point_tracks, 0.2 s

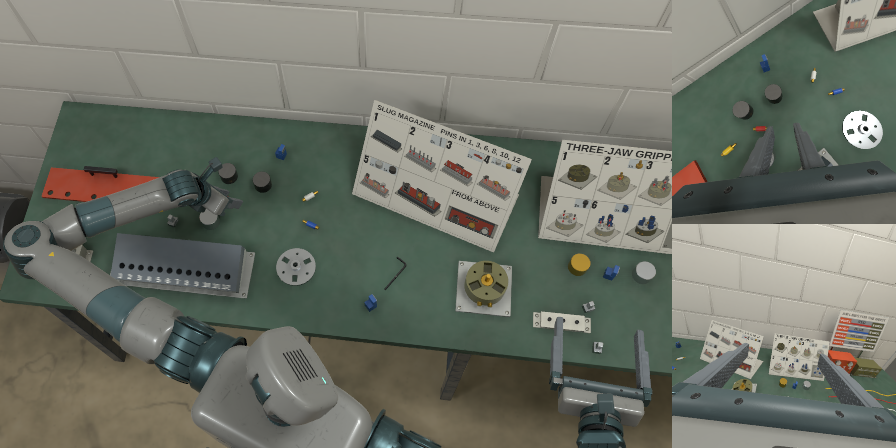R 473 195 1327, 22 -72 65, 98 15 -16, 128. L -275 -65 1926, 31 6 95, 79 54 -30, 36. Base. Camera 1846, -5 -42 -91
0: (598.8, 389.4, 1.249)
1: (555.5, 324.3, 1.339)
2: (640.3, 338.4, 1.315)
10: (208.0, 193.5, 1.813)
11: (237.9, 203.8, 1.918)
12: (222.0, 192.4, 1.935)
base: (0.000, 0.000, 0.000)

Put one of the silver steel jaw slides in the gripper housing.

0: (599.0, 389.3, 1.249)
1: (555.7, 324.3, 1.339)
2: (640.6, 338.4, 1.316)
10: (182.7, 196.9, 1.817)
11: (213.2, 205.9, 1.924)
12: (196.5, 195.5, 1.939)
base: (0.000, 0.000, -0.001)
